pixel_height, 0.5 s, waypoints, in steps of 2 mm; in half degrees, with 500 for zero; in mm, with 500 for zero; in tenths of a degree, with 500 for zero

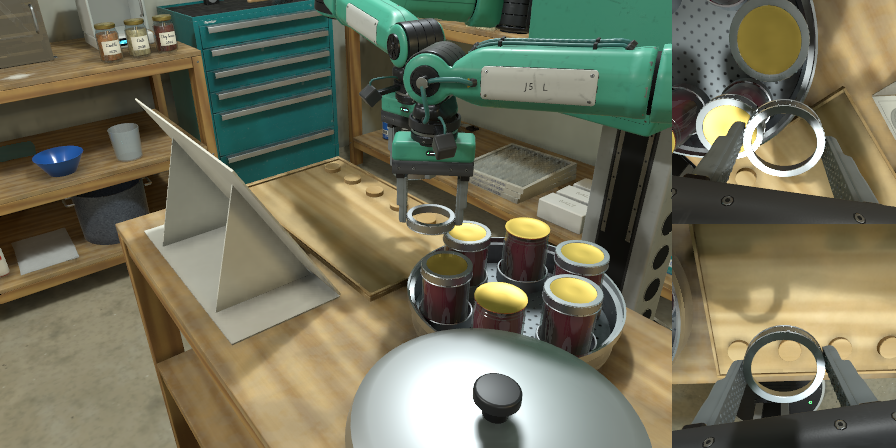R 116 401 918, -1 100 1, -68 -1 74, 70. L 121 402 735, 0 100 0, -98 0 20, 71. Base. Camera 1326, -2 49 87, 100 5 0

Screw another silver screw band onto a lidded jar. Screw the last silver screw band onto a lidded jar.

R484189463499419499492 L474250462499417500490 B500500500
